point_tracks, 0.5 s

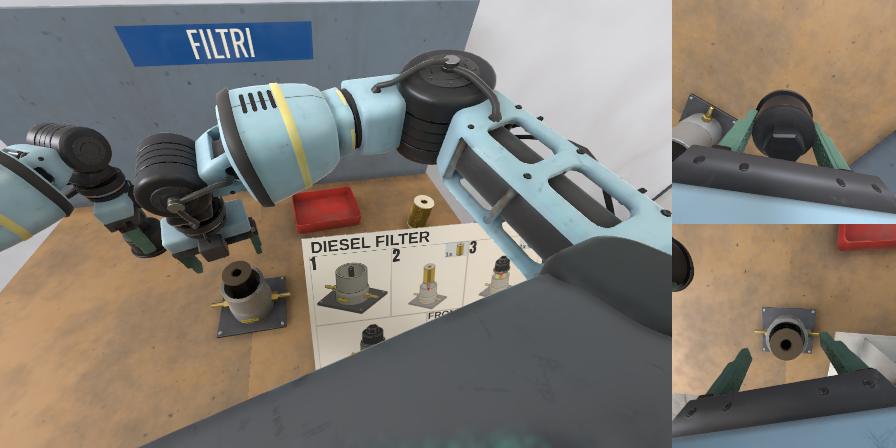R -197 59 447, -8 54 84, 91 -30 28, 95. L -414 24 533, 0 69 73, -53 -62 58, 72. Base. Head -21 47. Camera 556, 0 -69 -73
0: (203.2, 218.9, 0.346)
1: (193.7, 265.8, 0.431)
2: (258.9, 244.9, 0.463)
10: (108.7, 190.9, 0.445)
11: (144.0, 221.1, 0.559)
12: (147.2, 248.2, 0.506)
base: (0.000, 0.000, 0.000)
head: (-0.370, 0.815)

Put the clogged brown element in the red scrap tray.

0: (215.4, 239.9, 0.379)
1: (209.9, 277.8, 0.466)
2: (259.6, 260.9, 0.493)
10: (108.5, 190.6, 0.445)
11: (144.0, 222.2, 0.556)
12: (146.8, 246.4, 0.508)
